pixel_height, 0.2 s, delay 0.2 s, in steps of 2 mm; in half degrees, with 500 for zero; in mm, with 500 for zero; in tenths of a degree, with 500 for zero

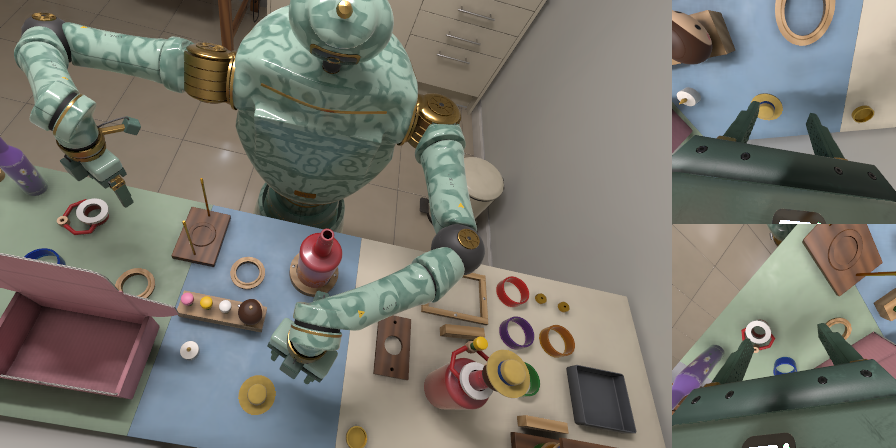R -337 709 441, 1 100 1, 79 0 -61, 90. L 59 769 115, -9 99 -13, 85 0 -52, 66. Base. Camera 1678, 16 86 49, 98 -18 0

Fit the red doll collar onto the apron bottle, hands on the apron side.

R094197447500513500497 L260388431496509502496 B500500500
